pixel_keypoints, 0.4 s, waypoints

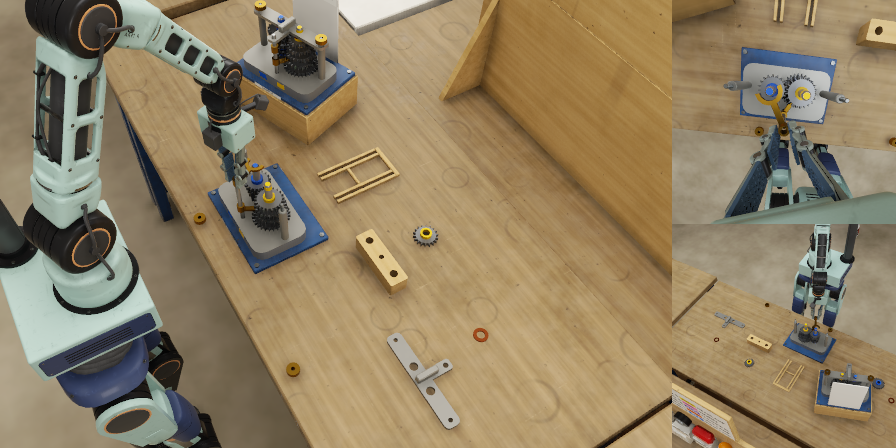R -213 -103 1435, -1 59 81, 79 50 -36, 17. Base. Camera 1301, 0 -58 -81

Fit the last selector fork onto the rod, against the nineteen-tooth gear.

R393381516397434513404441517 B500500500
